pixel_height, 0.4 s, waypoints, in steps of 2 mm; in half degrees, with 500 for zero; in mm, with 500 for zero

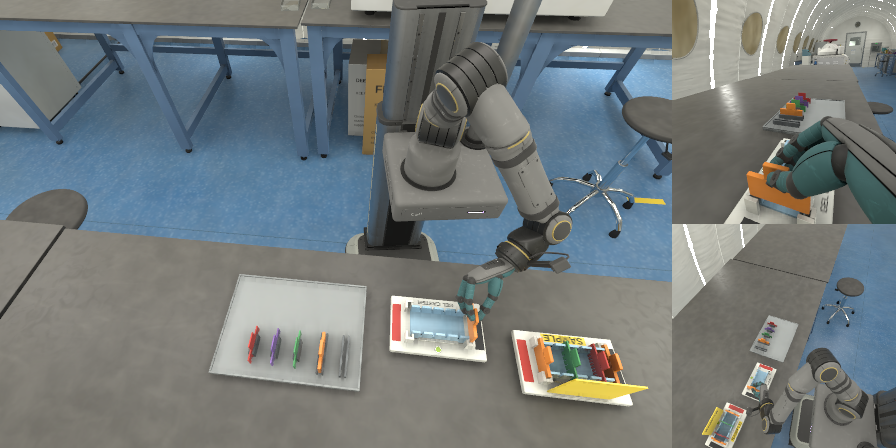R 254 635 247, -15 65 -74, -99 -10 12, 2, tips 13 34 104, 18 49 106, 3 48 105. Camera 1576, -2 81 59, 100 2 0

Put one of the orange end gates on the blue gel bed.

R475315468500500500498t500508498i500496499m500497499
